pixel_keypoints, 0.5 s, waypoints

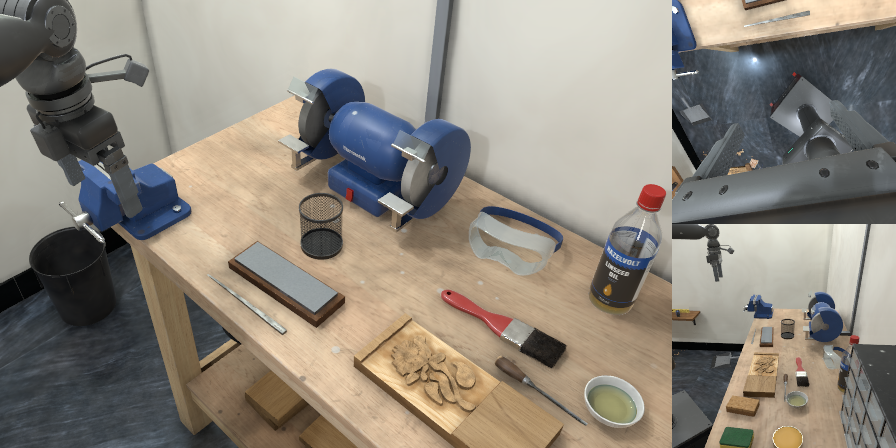R -298 -44 821, 9 74 67, 79 36 -50, 110. Camera 847, 0 -76 -66

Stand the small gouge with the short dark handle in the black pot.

R261342508277441498316477517
